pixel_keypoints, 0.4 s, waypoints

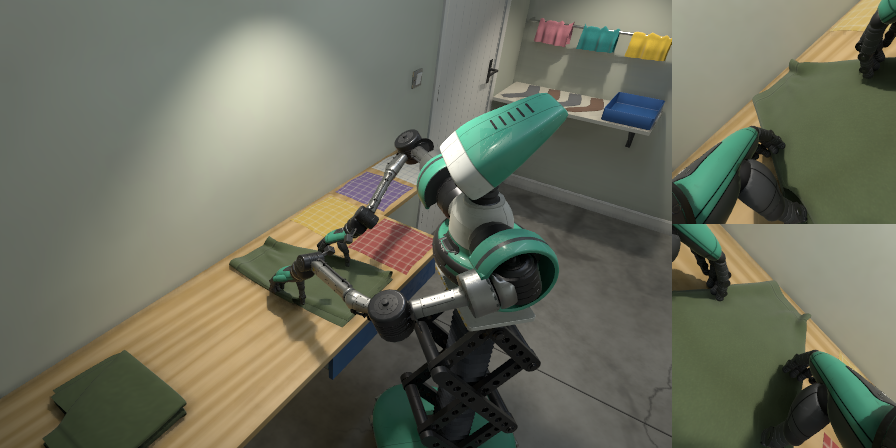R -6 124 1686, -1 83 56, -91 -24 34, 83, tips 15 -2 124, 21 96 125, 4 96 125, -12 97 122, -27 95 107. L -142 222 1547, -2 83 56, 74 38 -55, 83, tips 15 2 124, 21 -96 125, 4 -96 125, -12 -97 122, -28 -96 107. Base. Camera 1924, 1 -83 -56

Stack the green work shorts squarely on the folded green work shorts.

R498511502510559503485549501t500500500i500500500m500500500r500500500l500502500 L453560502465614503445594500t500500500i501500500m500503501r500500500l500499500 B500500500
